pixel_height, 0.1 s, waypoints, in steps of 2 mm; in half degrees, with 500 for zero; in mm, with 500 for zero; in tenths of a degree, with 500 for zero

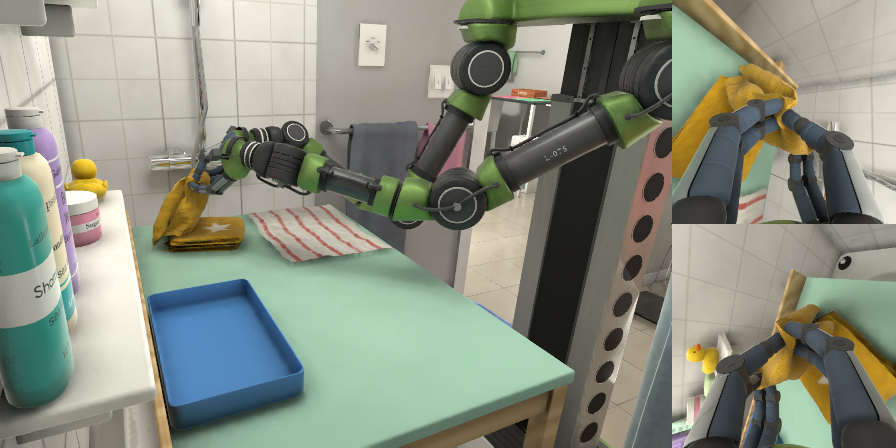R -316 279 1104, -82 54 -18, 35 73 59, 0, tips 0 -5 145, 12 9 147, -12 13 144. L -304 279 1024, -83 52 20, -36 -78 52, 0, tips 0 5 143, 12 -10 145, -12 -10 146. Base. Camera 1238, 1 34 94, 100 -3 0

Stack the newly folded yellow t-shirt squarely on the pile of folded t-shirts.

R214179470500500499500t500530479i500472485m500481492 L210187472500500499501t500474483i500522489m500523488 B499501500
